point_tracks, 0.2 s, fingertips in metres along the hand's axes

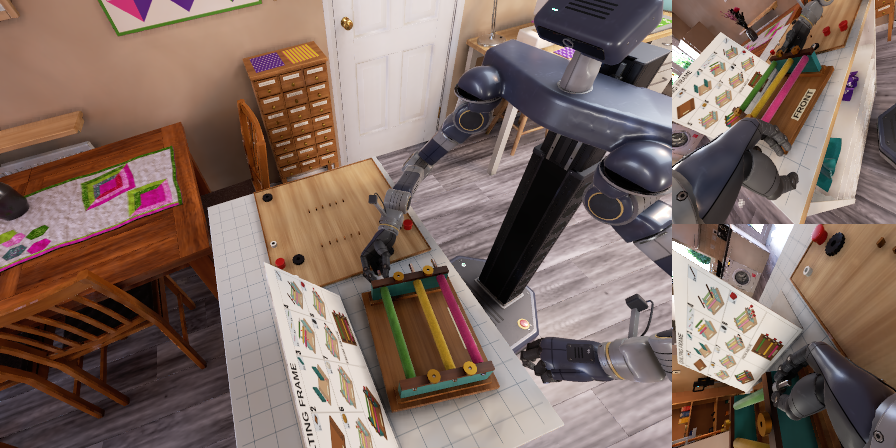R 116 140 878, 15 74 -65, -75 51 42, 14, tips 16 30 124, 24 58 126, 7 60 126, -10 43 56, -22 42 51. L 433 291 686, 10 64 76, 93 21 -30, 32, tips 15 -23 124, 24 -70 125, 6 -70 125, -10 -40 66, -21 -39 59. Base. Camera 1715, -10 -64 -76
0: (369.2, 240.5, 0.956)
1: (384.1, 273.0, 0.871)
2: (373.8, 278.7, 0.885)
3 thumb: (0.016, 0.030, 0.124)
4 index: (0.024, 0.058, 0.126)
5 middle: (0.007, 0.060, 0.126)
6 ring: (-0.010, 0.043, 0.056)
7 little: (-0.022, 0.042, 0.051)
10: (570.4, 342.9, 0.595)
11: (559.3, 368.5, 0.678)
12: (531.0, 360.0, 0.694)
13 thumb: (0.015, -0.023, 0.124)
14 index: (0.024, -0.070, 0.125)
15 middle: (0.006, -0.070, 0.125)
16 ring: (-0.010, -0.040, 0.066)
17 little: (-0.021, -0.039, 0.059)
base: (0.000, 0.000, 0.000)

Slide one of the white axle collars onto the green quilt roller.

0: (369.3, 240.5, 0.956)
1: (385.0, 272.5, 0.870)
2: (373.0, 279.2, 0.886)
3 thumb: (0.016, 0.027, 0.124)
4 index: (0.023, 0.062, 0.126)
5 middle: (0.007, 0.064, 0.125)
6 ring: (-0.010, 0.044, 0.056)
10: (570.5, 342.9, 0.595)
11: (559.2, 368.6, 0.678)
12: (531.1, 360.1, 0.694)
13 thumb: (0.016, -0.023, 0.124)
14 index: (0.024, -0.070, 0.126)
16 ring: (-0.010, -0.040, 0.067)
